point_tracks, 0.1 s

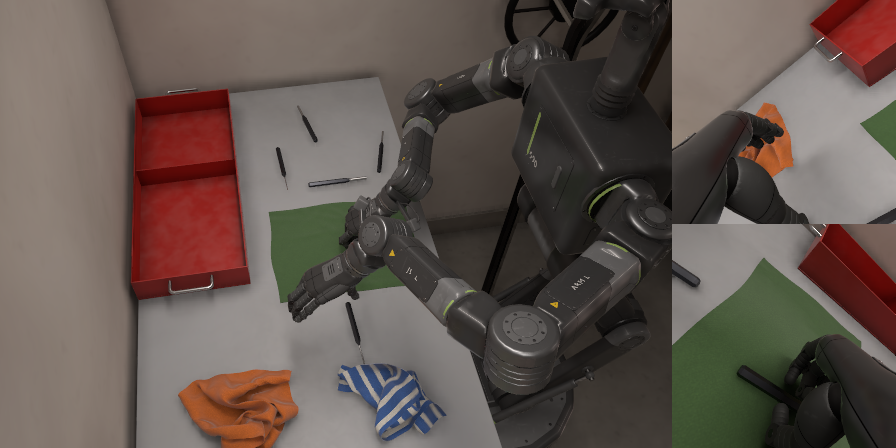R 62 53 1521, 0 62 79, -99 13 -10, 12, tips 17 28 106, 17 66 108, 6 43 74, -10 40 66, -22 39 59. L -21 146 1246, 0 62 79, 98 -15 11, 96, tips 15 12 123, 21 -106 124, 4 -106 125, -13 -107 122, -28 -104 102. Base. Camera 1234, 0 -62 -79
0: (362.8, 213.6, 1.427)
1: (367.9, 244.8, 1.523)
2: (354.7, 246.6, 1.520)
3: (0.017, 0.028, 0.106)
4: (0.017, 0.066, 0.108)
5: (0.006, 0.043, 0.074)
6: (-0.010, 0.040, 0.066)
7: (-0.022, 0.039, 0.059)
10: (323.0, 263.4, 1.152)
11: (353.4, 294.0, 1.253)
12: (294.2, 303.6, 1.240)
13: (0.015, 0.012, 0.123)
14: (0.021, -0.106, 0.124)
15: (0.004, -0.106, 0.125)
16: (-0.013, -0.107, 0.122)
17: (-0.028, -0.104, 0.102)
base: (0.000, 0.000, 0.000)

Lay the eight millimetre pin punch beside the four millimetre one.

0: (362.6, 207.5, 1.414)
1: (367.8, 239.3, 1.510)
2: (354.3, 241.2, 1.506)
5: (0.006, 0.044, 0.073)
7: (-0.021, 0.039, 0.059)
10: (323.1, 263.3, 1.152)
11: (353.5, 294.0, 1.253)
12: (294.3, 303.6, 1.239)
